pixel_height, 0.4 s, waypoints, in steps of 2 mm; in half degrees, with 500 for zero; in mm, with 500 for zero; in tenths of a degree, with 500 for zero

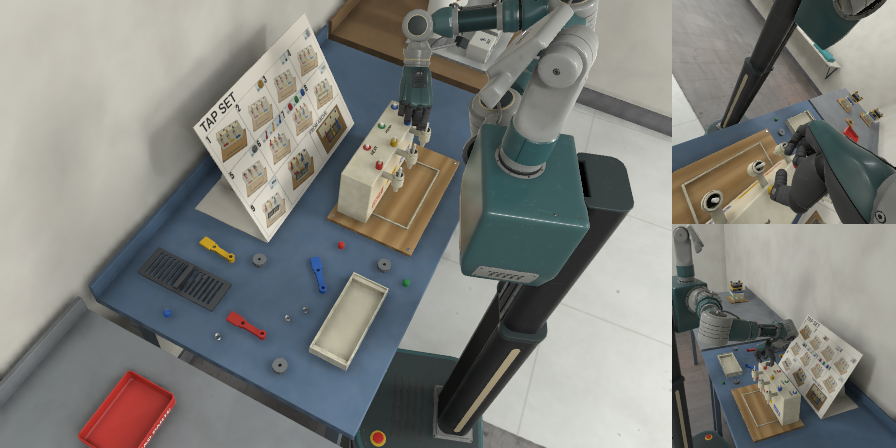R 263 983 1046, 1 100 0, 4 0 -100, 12, tips 17 28 106, 17 66 108, 6 43 74, -10 40 66, -21 39 60. Base. Camera 2042, 5 80 59, 100 -7 0

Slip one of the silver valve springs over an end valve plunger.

R381171502500464501499t500500500i499500500m500500500r500500500l500499499 B500500500
